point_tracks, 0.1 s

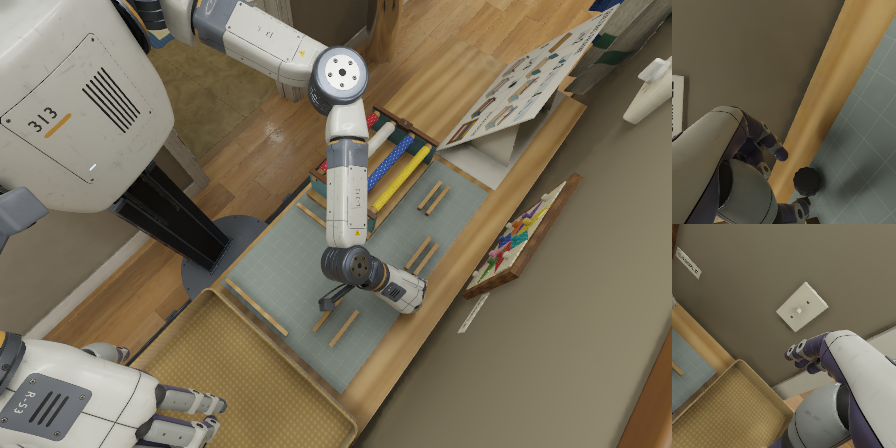R -172 160 333, 2 37 93, 90 41 -18, 96, tips 15 -12 123, 21 106 124, 4 106 125, -13 107 122, -28 104 102. L 161 143 745, 41 -5 91, -69 -67 27, 26, tips 15 -18 125, 15 -75 125, 6 -43 74, -10 -40 66, -21 -39 60. Base. Camera 802, -2 -37 -93
0: (74.5, 396.1, 0.221)
1: (118.6, 354.4, 0.343)
2: (211.6, 411.3, 0.323)
3: (0.015, -0.012, 0.123)
4: (0.021, 0.106, 0.124)
5: (0.004, 0.106, 0.125)
6: (-0.013, 0.107, 0.122)
7: (-0.028, 0.104, 0.102)
10: (393.3, 300.6, 0.635)
11: (398.8, 279.4, 0.751)
12: (414.2, 294.3, 0.738)
13: (0.015, -0.018, 0.125)
14: (0.015, -0.075, 0.125)
15: (0.006, -0.043, 0.074)
16: (-0.010, -0.040, 0.066)
17: (-0.021, -0.039, 0.060)
base: (0.000, 0.000, 0.000)

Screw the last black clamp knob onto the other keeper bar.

0: (74.4, 396.6, 0.222)
1: (118.6, 354.7, 0.343)
2: (211.6, 411.6, 0.323)
10: (384.6, 311.0, 0.650)
11: (397.2, 281.5, 0.756)
12: (412.8, 296.0, 0.744)
14: (0.016, -0.076, 0.125)
15: (0.006, -0.043, 0.075)
16: (-0.010, -0.040, 0.067)
